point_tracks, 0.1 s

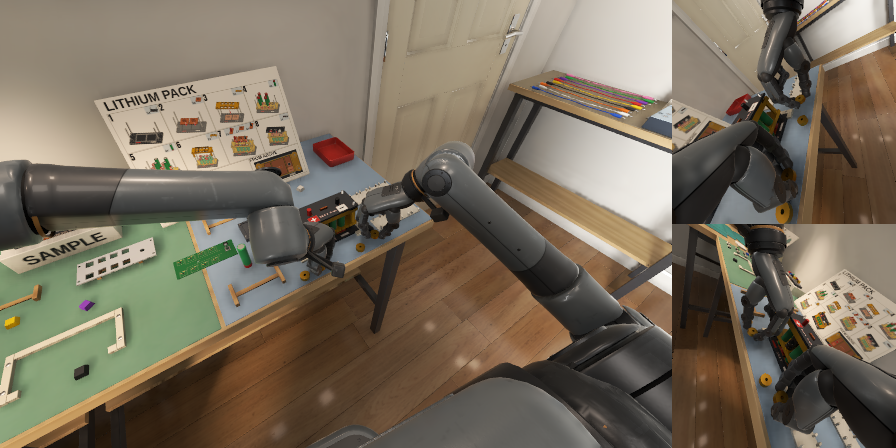R 91 19 623, -2 69 73, -96 -21 17, 13, tips 17 32 123, 25 63 125, 6 60 124, -14 43 57. L -33 84 582, -1 68 73, -32 69 -65, 14, tips 17 -30 123, 25 -61 125, 6 -58 125, -14 -43 56. Base. Camera 505, 0 -69 -73
0: (382.4, 190.8, 0.536)
1: (381.8, 232.8, 0.620)
2: (367.7, 229.7, 0.626)
3: (0.017, 0.032, 0.123)
4: (0.025, 0.063, 0.125)
5: (0.006, 0.060, 0.124)
6: (-0.014, 0.043, 0.057)
10: (317.5, 223.9, 0.495)
11: (316.8, 268.3, 0.571)
12: (322.4, 255.9, 0.593)
13: (0.017, -0.030, 0.123)
14: (0.025, -0.061, 0.125)
15: (0.006, -0.058, 0.125)
16: (-0.014, -0.043, 0.056)
base: (0.000, 0.000, 0.000)

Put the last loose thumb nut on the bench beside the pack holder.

0: (381.4, 197.3, 0.547)
1: (378.3, 237.0, 0.633)
2: (369.8, 235.2, 0.636)
3: (0.018, 0.042, 0.121)
4: (0.025, 0.057, 0.123)
5: (0.006, 0.056, 0.123)
6: (-0.013, 0.043, 0.057)
10: (317.2, 226.5, 0.500)
11: (317.7, 267.5, 0.581)
12: (321.0, 260.2, 0.594)
13: (0.018, -0.038, 0.121)
14: (0.025, -0.055, 0.123)
15: (0.006, -0.056, 0.124)
16: (-0.013, -0.042, 0.057)
